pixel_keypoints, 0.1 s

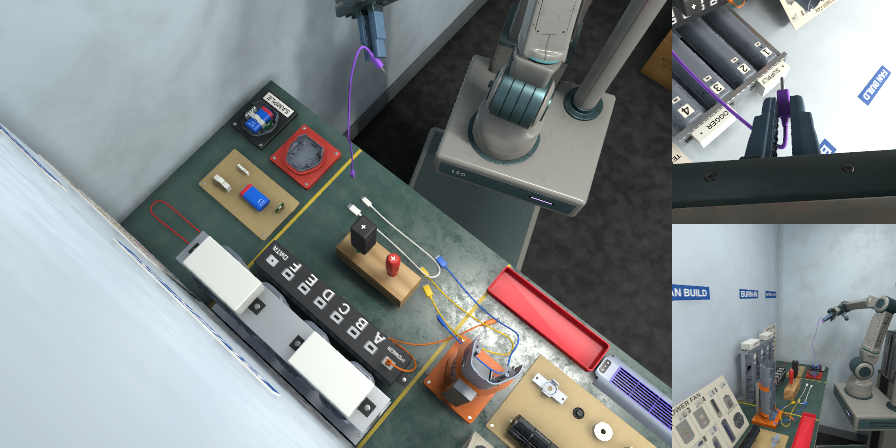R 65 -286 992, 14 99 6, 67 -5 -74, 10. Camera 1351, -5 -34 -94

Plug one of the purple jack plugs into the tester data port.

R528140500533246496542241504
